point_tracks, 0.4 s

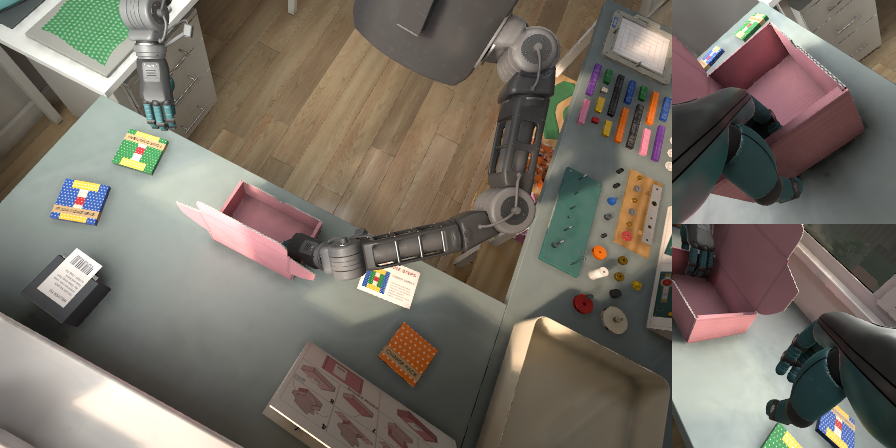R -394 -255 958, -11 49 86, 12 87 -48, 29, tips 15 25 124, 21 69 125, 4 69 125, -13 70 121. L -83 79 1034, -12 35 93, 87 49 -8, 33, tips 15 -23 124, 21 -71 125, 4 -71 125, -12 -72 121. Base. Camera 1814, 13 -34 -93
0: (156.4, 75.6, 0.855)
1: (170.9, 108.8, 0.970)
2: (169.2, 124.1, 0.946)
3: (0.015, 0.025, 0.124)
4: (0.021, 0.069, 0.125)
5: (0.004, 0.069, 0.125)
6: (-0.013, 0.070, 0.121)
10: (305.4, 239.0, 0.923)
11: (311.9, 259.0, 1.032)
12: (294.1, 248.6, 1.036)
13: (0.015, -0.023, 0.124)
14: (0.021, -0.071, 0.125)
15: (0.004, -0.071, 0.125)
16: (-0.012, -0.072, 0.121)
base: (0.000, 0.000, 0.000)

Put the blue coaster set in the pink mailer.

0: (156.4, 75.6, 0.854)
1: (170.9, 108.8, 0.970)
2: (169.2, 124.1, 0.946)
4: (0.021, 0.068, 0.125)
10: (305.8, 239.3, 0.923)
11: (312.2, 259.3, 1.032)
12: (294.3, 249.0, 1.036)
14: (0.021, -0.071, 0.126)
